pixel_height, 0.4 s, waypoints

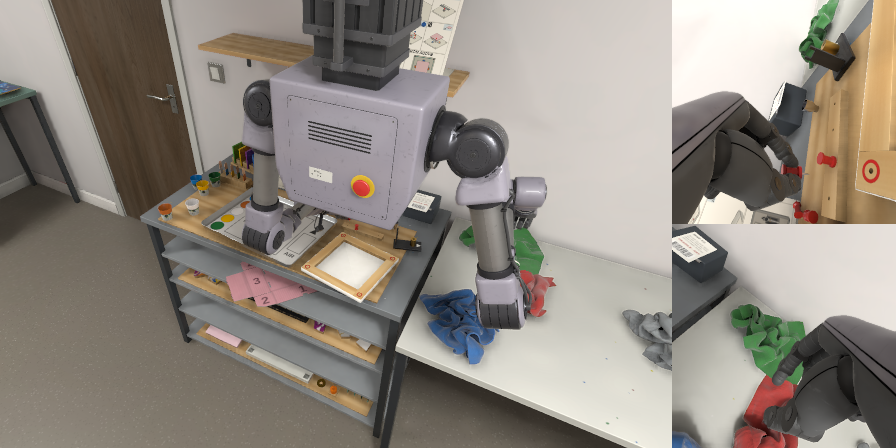R 514 766 954, -4 100 -7, 44 8 89, 11, tips 15 28 125, 22 65 126, 5 43 74, -11 40 66, -27 38 59. L 67 933 1252, 22 80 57, -95 31 -8, 0, tips 15 -36 124, 21 -56 126, 5 -44 66, -12 -42 59, -28 -39 54. Base. Camera 1019, 1 61 79, 100 -2 0

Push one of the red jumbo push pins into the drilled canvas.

R505233253t500500500i500500500m500500499r500499499l500500500 L347216066520509506501t501493498i500506498m500500500r500500500l500500499 B500500500
